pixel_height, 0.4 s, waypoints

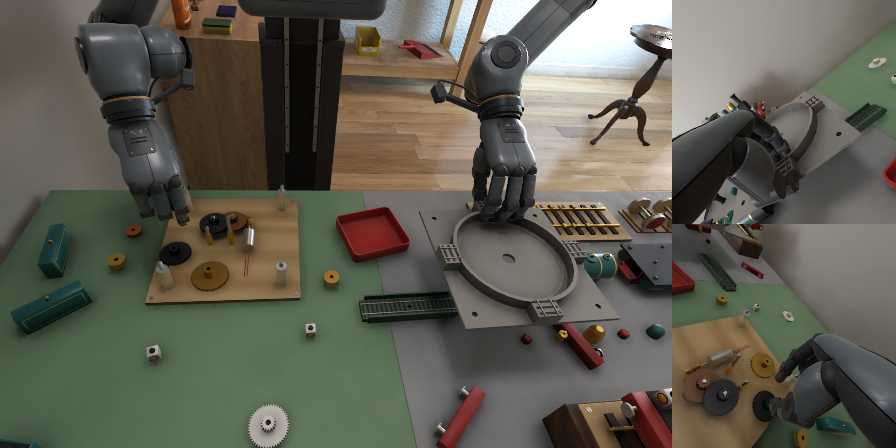R -213 415 416, 0 100 0, 44 0 -90, 10, tips 17 28 123, 25 65 125, 6 44 74, -13 40 67. L 270 386 435, 3 97 -25, -10 25 96, 20, tips 16 -26 123, 25 -62 125, 6 -62 125, -14 -67 121. Base. Camera 510, 6 71 70, 100 -9 0

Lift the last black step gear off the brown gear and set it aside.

R202197090500519500499t500500500i500501500m500500500r500500500 L484206126499500499485t505462484i498522490m500512495r501507498 B500500500
